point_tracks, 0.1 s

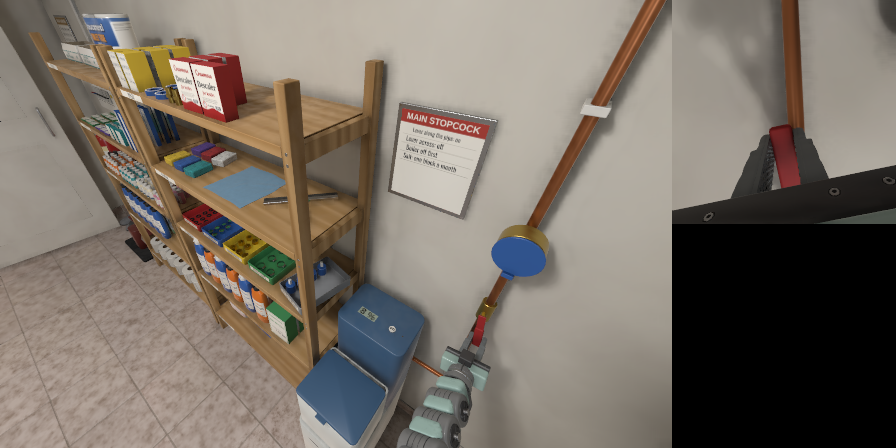R 420 345 834, 64 -33 70, -77 -24 59, 24. Base. Head 55 38. Camera 905, 0 -79 -62
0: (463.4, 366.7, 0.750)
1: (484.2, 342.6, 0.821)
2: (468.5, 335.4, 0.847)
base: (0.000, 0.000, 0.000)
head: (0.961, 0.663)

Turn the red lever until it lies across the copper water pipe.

0: (469.7, 369.6, 0.740)
1: (487.2, 343.2, 0.815)
2: (479.5, 340.7, 0.829)
head: (0.959, 0.663)
